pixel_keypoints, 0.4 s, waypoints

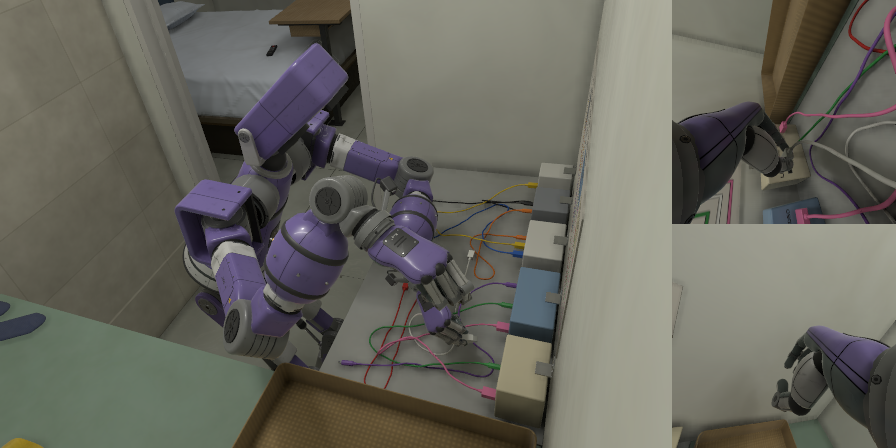R 167 112 737, 52 78 33, 48 6 -88, 10, tips 17 29 107, 18 65 108, 7 43 74, -10 41 66. L 274 246 1124, 77 57 29, 17 -61 77, 3, tips 13 -33 124, 16 -58 125, 7 -45 62, -10 -43 56. Base. Camera 1015, -15 -77 -62

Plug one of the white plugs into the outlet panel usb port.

R575518500607612502623618497t500499500i500501500m500500500r500500499 L595660471636710457634720462t503480493i503520492m500500500r500501501
